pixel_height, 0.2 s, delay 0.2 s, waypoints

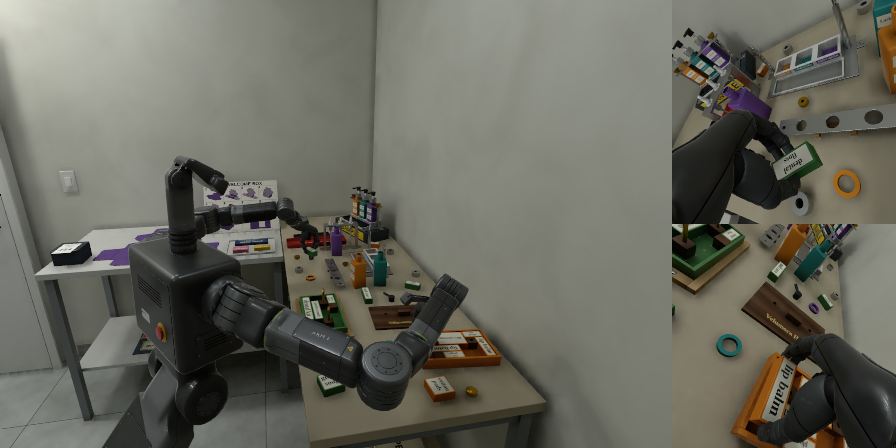R 251 640 904, -1 100 1, -9 -1 100, 83, tips 15 -1 124, 24 97 125, 7 97 126, -10 41 57, -22 41 52. L -114 599 1448, 0 100 1, -73 1 -68, 24, tips 15 -26 124, 23 -65 126, 6 -65 125, -10 -41 57, -22 -41 51. Base. Camera 719, 0 32 95, 100 0 0

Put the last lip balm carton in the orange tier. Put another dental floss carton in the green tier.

R425338061499503499485t500512501i500494501m500495499r501500500l501499501 L309251123499480500485t501490498i499505498m500505498r499499499l500500499 B500500500
